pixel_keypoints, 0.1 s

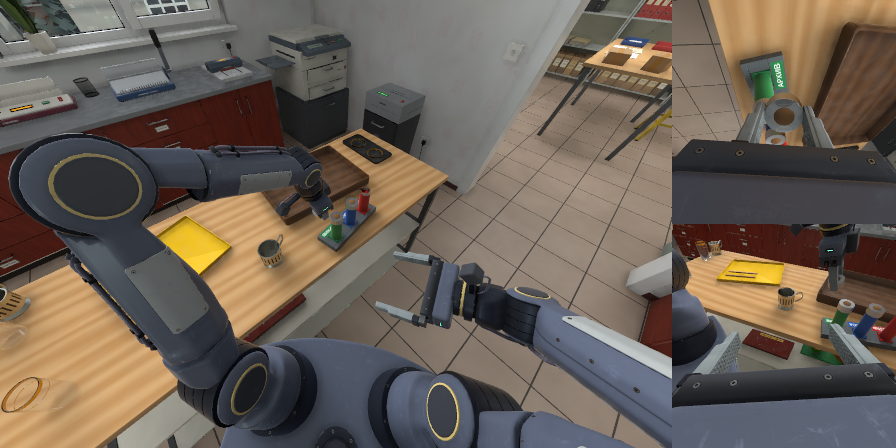R 118 119 476, -82 -11 56, 42 -77 47, 110. L -49 -43 681, 11 34 94, -60 -73 33, 44. Base. Camera 686, 0 -63 -78

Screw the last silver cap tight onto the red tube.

R616607497 L474450497477469496487488500 B510491500
